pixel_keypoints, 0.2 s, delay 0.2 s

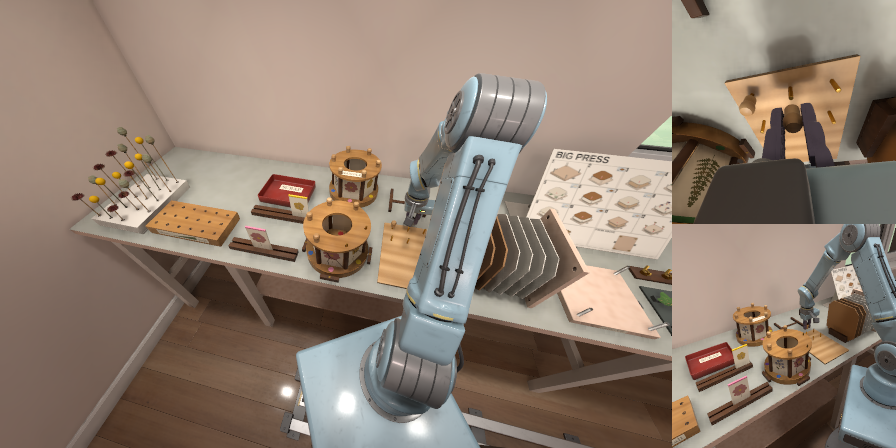R 250 -15 798, 0 66 76, 98 15 -13, 17. Base. Head -18 49. Camera 1458, 0 -66 -75

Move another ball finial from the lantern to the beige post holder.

R580457510568494507574495510 B500500500
